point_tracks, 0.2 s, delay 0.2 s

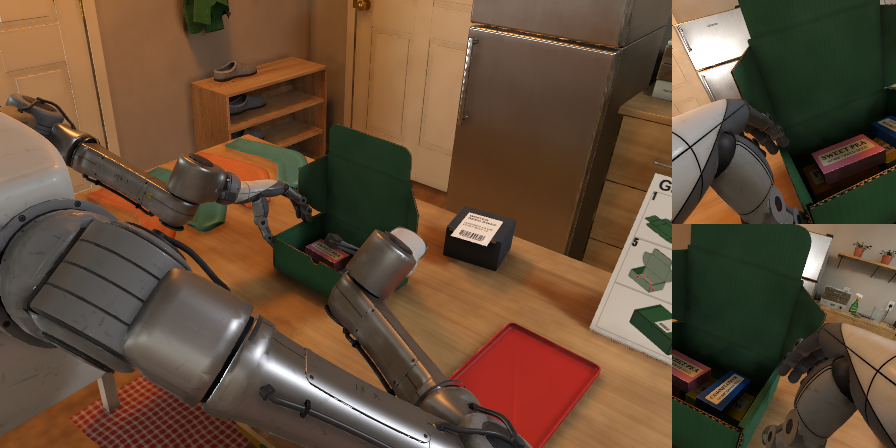R 91 82 1064, -13 52 84, 59 -64 49, 59, tips 12 13 134, 25 88 135, 6 89 135, -11 89 131. L -95 9 1232, 45 79 42, -67 61 -43, 75, tips 11 -5 134, 25 -97 136, 7 -97 136, -12 -98 132. Base. Camera 700, 3 -86 -50
0: (400.3, 235.0, 0.963)
1: (373.1, 283.8, 1.045)
2: (397.3, 254.0, 1.083)
3: (0.012, 0.013, 0.134)
4: (0.025, 0.088, 0.135)
5: (0.006, 0.089, 0.135)
6: (-0.011, 0.089, 0.131)
10: (260.6, 180.1, 1.181)
11: (272.9, 241.6, 1.211)
12: (305.1, 213.7, 1.252)
13: (0.011, -0.005, 0.134)
14: (0.025, -0.097, 0.136)
15: (0.007, -0.097, 0.136)
16: (-0.012, -0.098, 0.132)
base: (0.000, 0.000, 0.000)

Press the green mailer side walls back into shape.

0: (389.8, 242.3, 0.990)
1: (364.6, 290.1, 1.071)
2: (388.5, 260.8, 1.110)
10: (260.5, 180.3, 1.181)
11: (272.7, 241.8, 1.211)
12: (304.7, 214.2, 1.252)
13: (0.011, -0.005, 0.133)
14: (0.023, -0.094, 0.136)
15: (0.008, -0.097, 0.136)
